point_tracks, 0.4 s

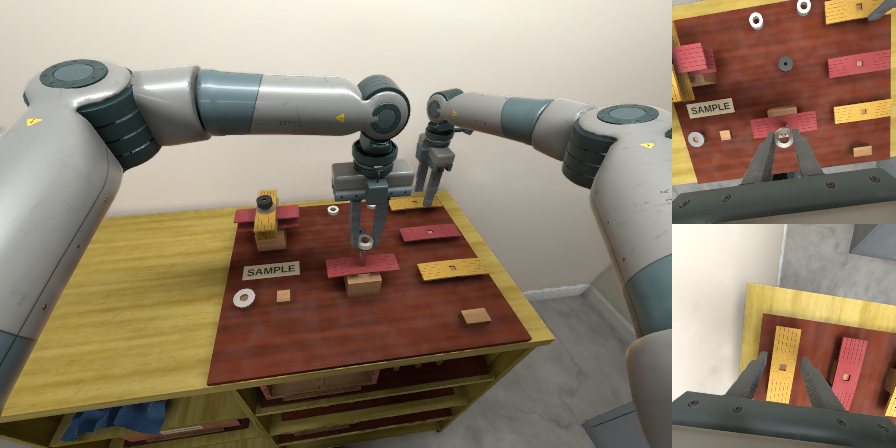R 262 -88 827, 0 74 68, 13 67 -73, 61. L 59 31 555, 0 74 67, 99 -9 10, 32. Base. Camera 558, 0 -74 -67
0: (431.6, 157.8, 0.746)
1: (417.5, 185.9, 0.857)
2: (427.3, 201.9, 0.798)
10: (369.4, 189.3, 0.474)
11: (376.7, 237.0, 0.557)
12: (351.6, 239.3, 0.552)
base: (0.000, 0.000, 0.000)

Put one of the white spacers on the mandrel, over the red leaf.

0: (429.6, 165.4, 0.761)
1: (416.0, 192.0, 0.872)
2: (425.5, 208.1, 0.812)
10: (367.6, 201.8, 0.495)
11: (374.4, 246.0, 0.579)
12: (351.2, 248.2, 0.574)
